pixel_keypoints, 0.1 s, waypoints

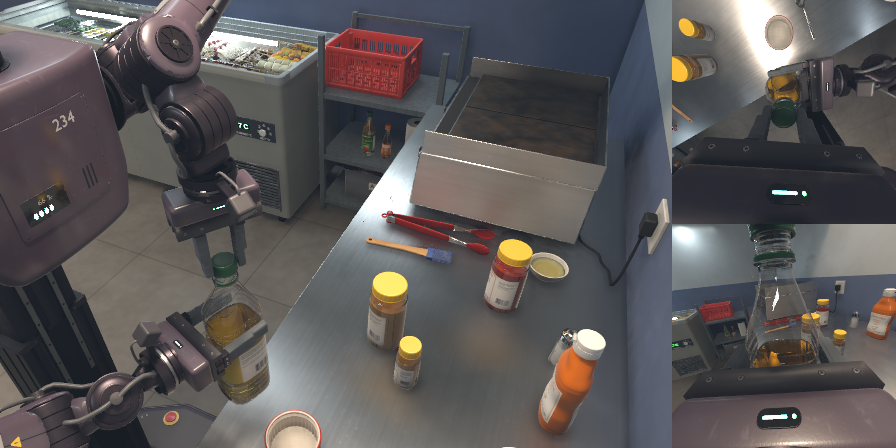R -146 139 769, 69 -44 57, 73 43 -54, 78. L -154 51 684, -1 79 62, -86 31 -41, 35. Camera 1693, 1 -79 -62

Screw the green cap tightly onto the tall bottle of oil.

R337702498387609497424657500 L375448501371565503404548499
